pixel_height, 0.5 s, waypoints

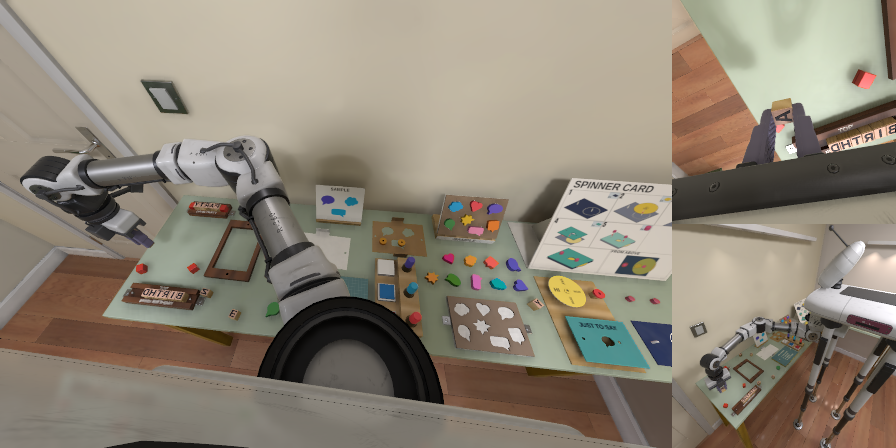R -516 512 311, 1 100 1, 96 0 -29, 20. Base. Head 7 54. Camera 604, 0 81 58, 100 0 0

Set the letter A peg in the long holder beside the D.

R131262090500595500480 B500500500
